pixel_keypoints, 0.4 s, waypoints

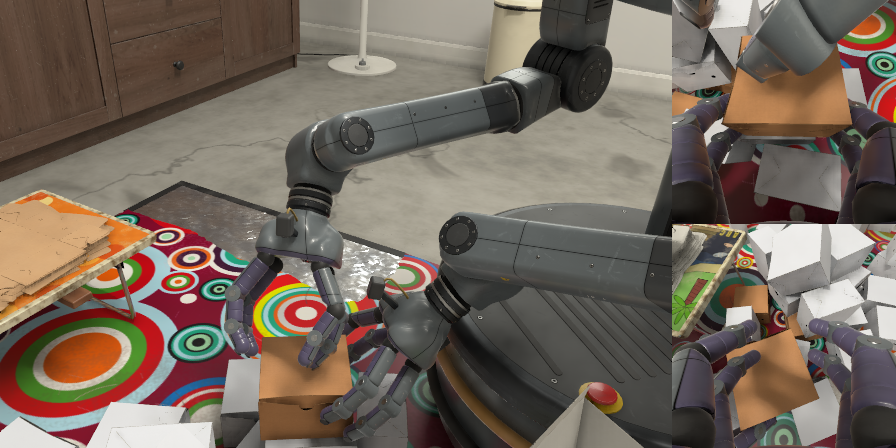R -72 156 756, -19 95 -25, -97 -14 21, 62, tips 22 -41 176, 22 40 176, -22 42 176, -22 -42 176. L 4 222 820, -73 65 23, -8 -41 91, 119, tips 22 71 177, 22 -67 176, -22 -66 177, -22 72 176. Camera 778, 1 -87 -50

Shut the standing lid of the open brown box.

R457477509474619504400599510t500492500i500510500m500508500r500491499 L569659499498685509509801485t500512500i500485500m500483500r500512500
